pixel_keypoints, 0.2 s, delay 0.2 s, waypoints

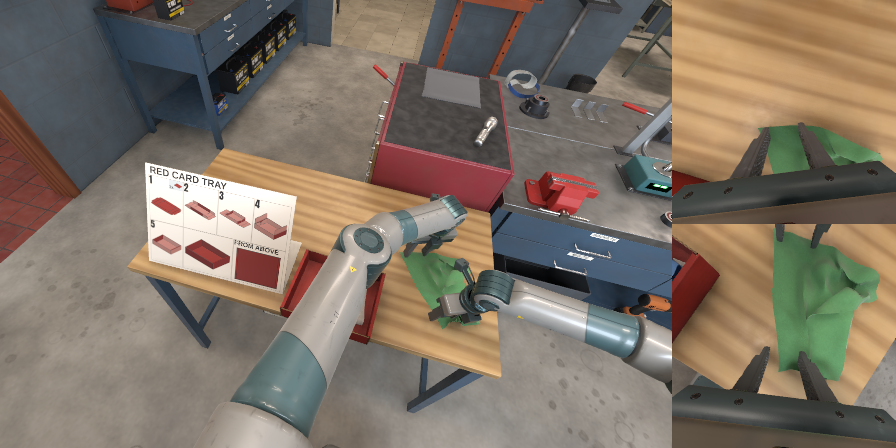R 304 259 888, -12 46 88, 98 -7 17, 52. L 262 93 1022, -10 48 87, 99 -5 14, 52. Base. Camera 1650, 8 -62 -78

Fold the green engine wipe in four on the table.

R623621509592638508615633508 L590518505587542505568544505 B500500500
